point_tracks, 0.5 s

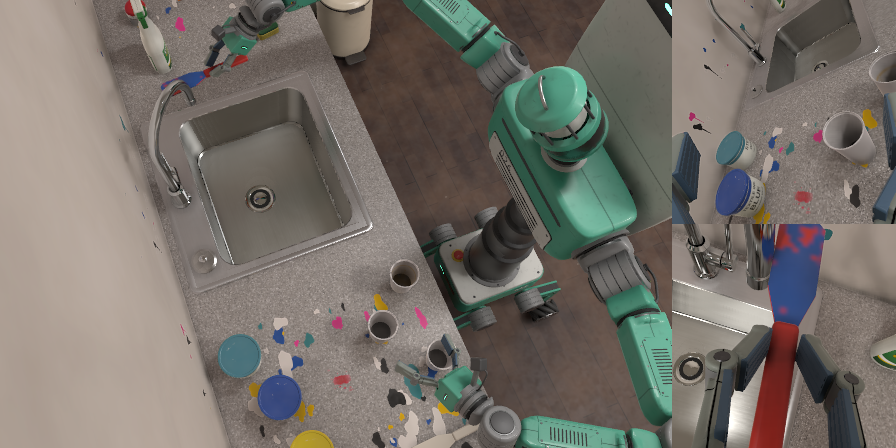R -305 -388 1568, -65 56 52, -47 -83 30, 21. L 174 260 1306, -61 -60 52, 77 -30 56, 116. Base. Camera 2503, 0 -35 -94
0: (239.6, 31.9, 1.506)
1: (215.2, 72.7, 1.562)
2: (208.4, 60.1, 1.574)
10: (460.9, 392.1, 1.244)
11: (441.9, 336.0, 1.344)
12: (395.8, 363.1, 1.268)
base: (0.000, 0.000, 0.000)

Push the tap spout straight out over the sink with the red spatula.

0: (261.6, 41.6, 1.495)
1: (234.1, 78.4, 1.555)
2: (230.9, 72.0, 1.562)
10: (460.9, 392.1, 1.244)
11: (441.8, 336.0, 1.344)
12: (395.7, 363.1, 1.268)
